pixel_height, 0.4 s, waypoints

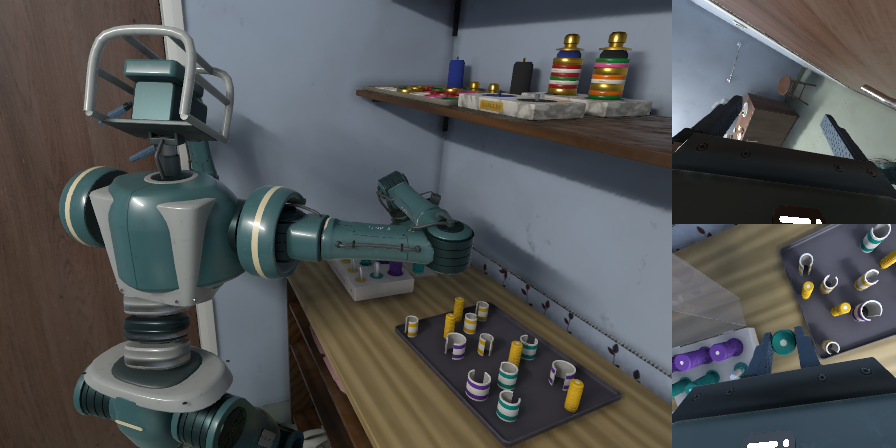R 230 484 1043, 42 90 10, 25 0 -97, 30. L -564 215 1144, -87 44 -22, 35 87 36, 110. Base. Camera 667, 0 36 93, 100 -1 0

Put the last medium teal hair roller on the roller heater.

R371239169500492500496 L119139451
